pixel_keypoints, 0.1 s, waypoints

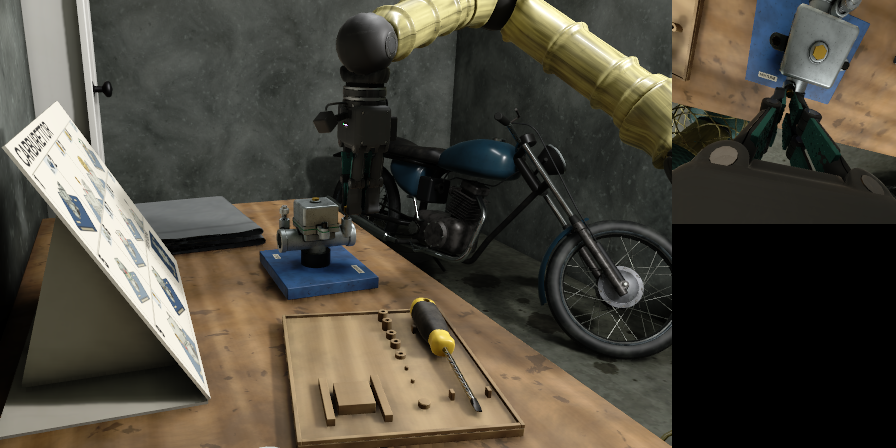R 38 -35 919, -2 96 28, -36 -27 89, 8. Camera 1164, 1 -96 -28

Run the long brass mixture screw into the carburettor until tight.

R527347489524469492525464486
